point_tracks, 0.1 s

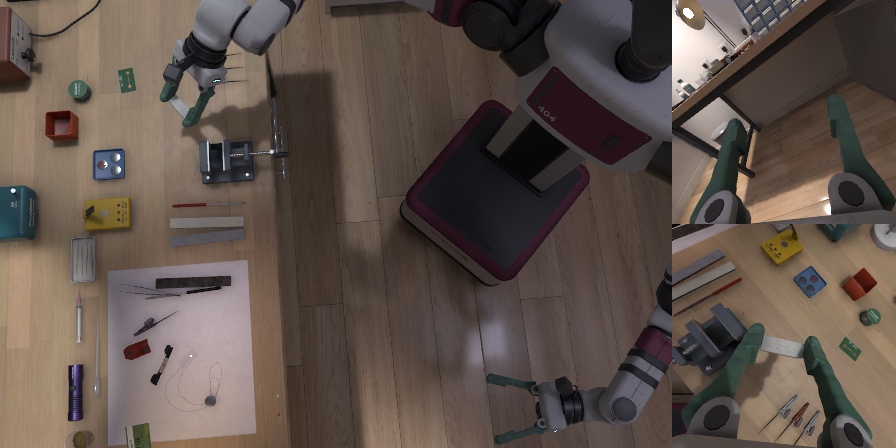R -281 -213 1025, -49 57 65, -66 -73 14, 49. L 313 360 1111, -100 6 8, -1 -87 49, 100. Camera 1822, 0 -20 -98
0: (202.0, 54.1, 0.947)
1: (191.2, 118.6, 1.020)
2: (167.4, 91.7, 1.030)
10: (558.4, 405.6, 1.101)
11: (490.9, 376.6, 1.140)
12: (500.0, 439.9, 1.081)

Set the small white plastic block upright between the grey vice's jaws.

0: (213.8, 70.7, 0.940)
1: (195.6, 129.7, 1.016)
2: (178.0, 101.7, 1.026)
10: (558.3, 405.7, 1.101)
11: (490.8, 376.6, 1.140)
12: (499.8, 440.0, 1.081)
